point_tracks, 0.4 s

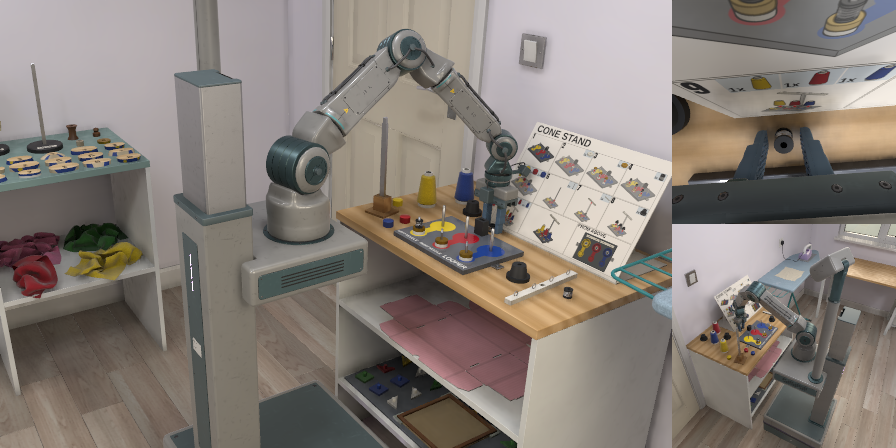R 416 6 1911, -2 92 39, 54 34 -77, 34. Base. Camera 1524, 1 -92 -39
0: (496.3, 182.7, 1.864)
1: (484.4, 221.9, 1.932)
2: (498.9, 228.8, 1.890)
base: (0.000, 0.000, 0.000)

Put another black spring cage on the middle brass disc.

0: (496.1, 182.9, 1.865)
1: (488.6, 224.2, 1.920)
2: (494.1, 226.8, 1.904)
